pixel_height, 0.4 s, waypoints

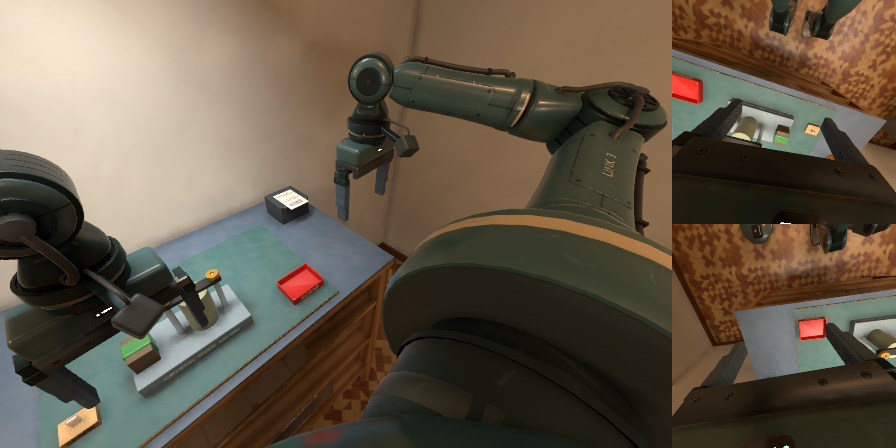R 53 265 423, 0 100 0, -66 0 -75, 110. L -221 304 149, 0 100 0, -66 0 -75, 110. Base. Head -49 37. Camera 560, 0 61 79, 100 0 0

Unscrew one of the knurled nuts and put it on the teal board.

R362199296 L149350256 B523453475
